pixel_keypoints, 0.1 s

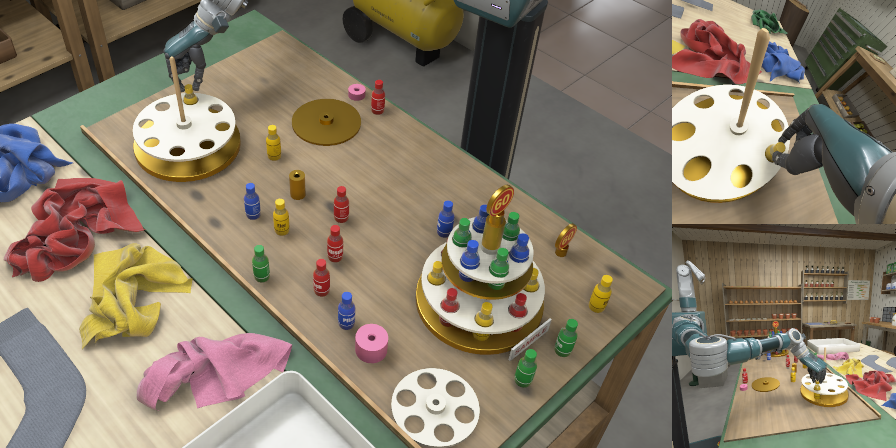R -320 -299 1740, 1 80 60, -99 9 -10, 6, tips 15 31 125, 16 59 126, 7 45 65, -10 42 58, -22 41 53. Base. Camera 1193, 0 -67 -74

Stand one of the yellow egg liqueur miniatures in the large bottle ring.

R345215501360293501345294500t500499500i500501500m500500500r500499500l500500500
